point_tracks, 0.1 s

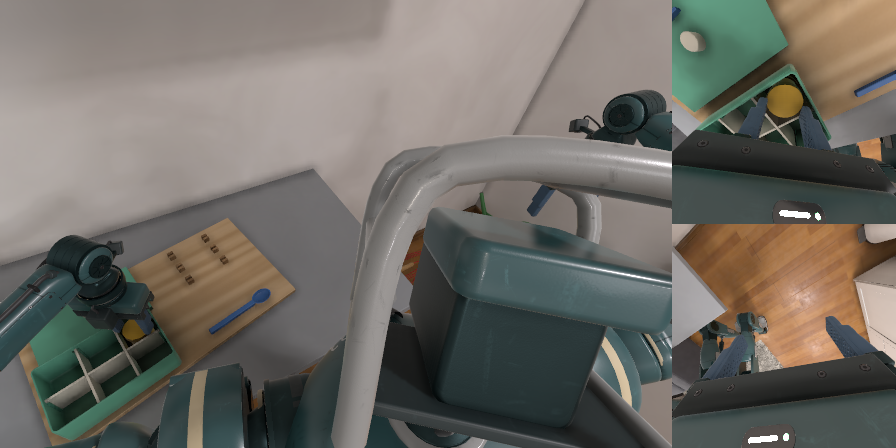R 452 -37 695, -9 67 74, 97 -12 22, 110. L -386 193 650, -8 68 73, 100 8 4, 46. Base. Camera 725, 9 -67 -74
0: (596.3, 156.7, 0.607)
1: (531.1, 208.4, 0.681)
2: (583.9, 201.4, 0.710)
10: (105.4, 291.1, 0.562)
11: (149.1, 325.9, 0.651)
12: (113.7, 323.7, 0.649)
base: (0.000, 0.000, 0.000)

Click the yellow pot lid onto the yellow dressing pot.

10: (106.0, 288.9, 0.564)
11: (143.2, 323.6, 0.652)
12: (120.4, 322.1, 0.651)
